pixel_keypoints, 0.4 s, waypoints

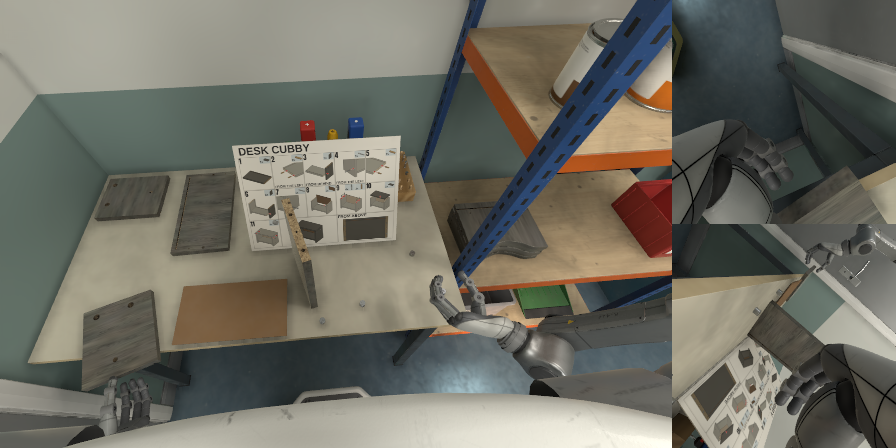R 262 130 713, -25 -83 50, -97 22 -12, 45, tips 14 20 134, 25 82 136, 6 81 135, -11 82 131. L -486 365 699, -40 -76 51, 0 -56 -83, 46, tips 14 -20 134, 25 -82 135, 6 -82 135, -11 -83 131. Base. Head -5 56. Camera 1589, 0 -56 -83

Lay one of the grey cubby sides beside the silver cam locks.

R636661501623578500600587501t500500500i500500500m500500500r500500501 L286794535276708537291714527t500500500r500500500 B500500500
